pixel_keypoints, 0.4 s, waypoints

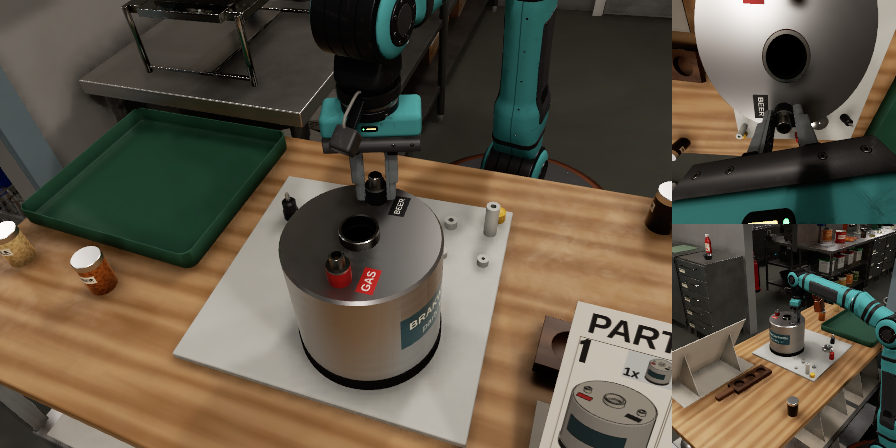R 50 -45 655, 11 71 70, -99 1 15, 27. Base. Camera 652, -11 -71 -70

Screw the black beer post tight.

R533323500561448495516443505
